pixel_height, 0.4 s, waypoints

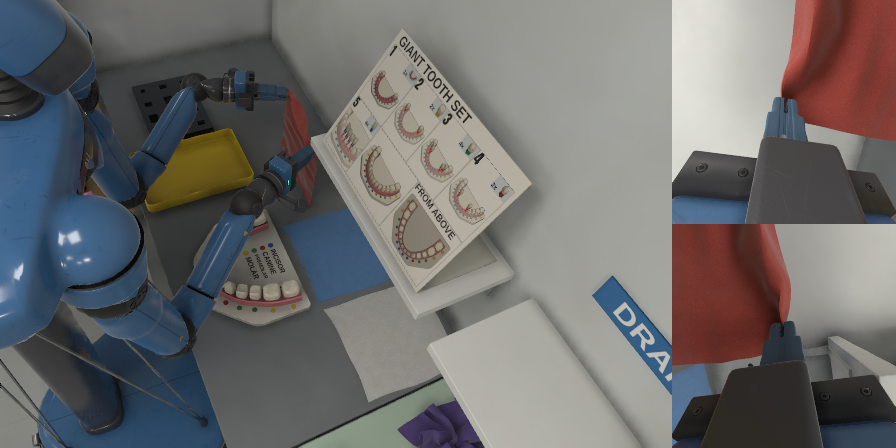R 39 1024 939, 60 3 80, 3 -100 1, 3. L -36 1020 1138, 100 3 4, -3 100 -1, 2. Base. Camera 1252, 9 81 58, 99 -10 0

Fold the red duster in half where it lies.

R325149223503500494502 L297091227502499494502 B500500500
